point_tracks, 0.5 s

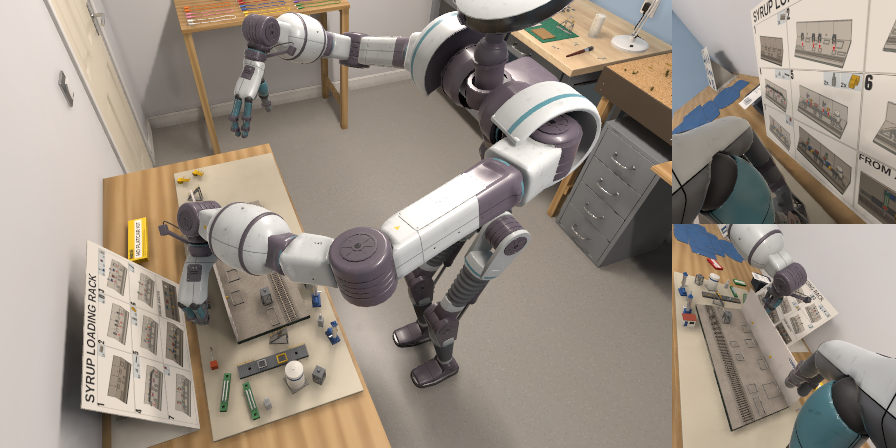R -245 -317 1374, 0 68 73, -44 66 -61, 119, tips 21 -14 152, 30 130 154, 6 130 155. L -340 225 1142, 1 71 71, 1 -71 71, 6, tips 21 -38 153, 24 -74 156, 9 -54 82. Base. Camera 1958, -1 -68 -74
0: (248.8, 82.5, 1.286)
1: (266.4, 106.8, 1.417)
2: (241.3, 130.6, 1.332)
3: (0.021, -0.014, 0.152)
4: (0.030, 0.130, 0.154)
5: (0.006, 0.130, 0.155)
10: (189.2, 283.1, 1.057)
11: (201.4, 308.1, 1.151)
12: (199.1, 316.8, 1.133)
13: (0.021, -0.038, 0.153)
14: (0.024, -0.074, 0.156)
15: (0.009, -0.054, 0.082)
base: (0.000, 0.000, 0.000)

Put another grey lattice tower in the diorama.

0: (249.0, 82.5, 1.286)
1: (266.5, 106.8, 1.417)
2: (241.5, 130.6, 1.332)
10: (189.4, 247.7, 1.005)
11: (200.8, 278.6, 1.095)
12: (197.7, 285.1, 1.081)
13: (0.022, -0.047, 0.152)
14: (0.025, -0.066, 0.154)
15: (0.009, -0.055, 0.081)
